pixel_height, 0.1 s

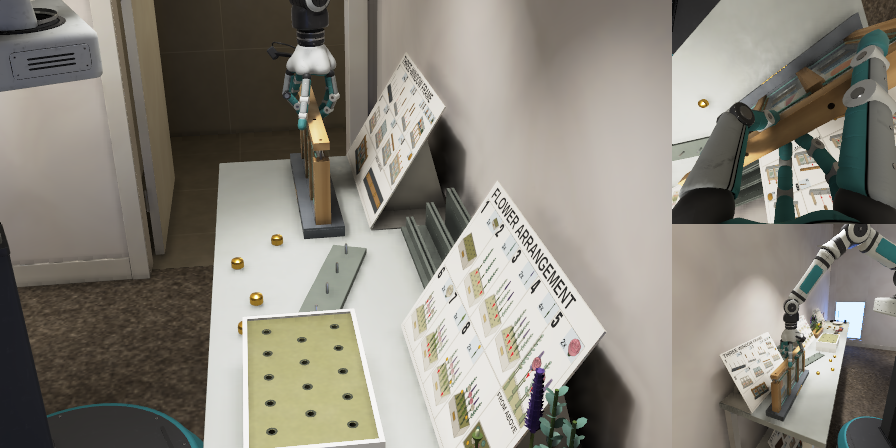R -63 578 1691, -1 100 0, 99 1 13, 29, tips 0 -22 146, 107 -34 135, 11 19 145, -11 19 145, -99 -32 141. Base. Camera 784, -1 45 89, 100 2 0

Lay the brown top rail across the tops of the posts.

R312112201500500500485t500522487i502500499m493482490r507483491l499500499
